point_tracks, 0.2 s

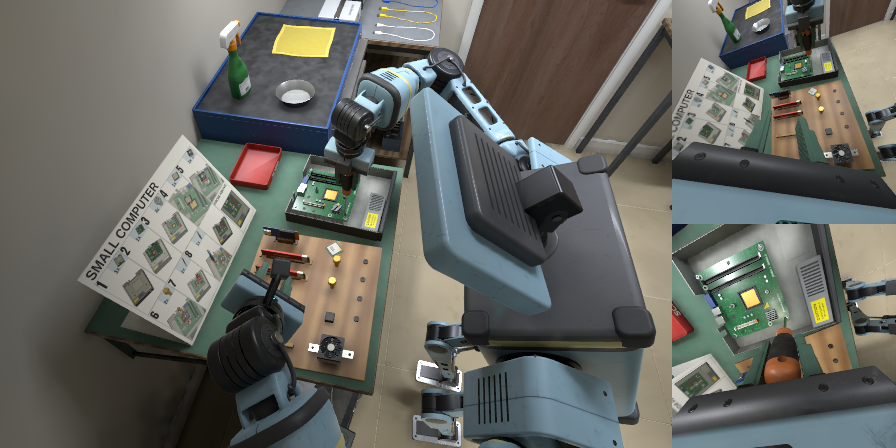R 28 -108 990, -3 56 83, 92 34 -19, 33. L -105 91 655, 0 -31 95, 81 55 18, 35. Base. Camera 911, 0 -59 -81
0: (348.9, 148.0, 0.890)
1: (336.5, 178.2, 0.995)
2: (355.6, 184.6, 0.985)
10: (260.6, 313.8, 0.542)
11: (287.0, 284.4, 0.660)
12: (260.2, 267.5, 0.650)
base: (0.000, 0.000, 0.000)

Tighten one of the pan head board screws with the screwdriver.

0: (348.1, 145.7, 0.886)
1: (341.7, 178.9, 0.987)
2: (348.9, 181.2, 0.983)
10: (259.9, 313.6, 0.542)
11: (286.5, 284.3, 0.661)
12: (259.6, 267.5, 0.651)
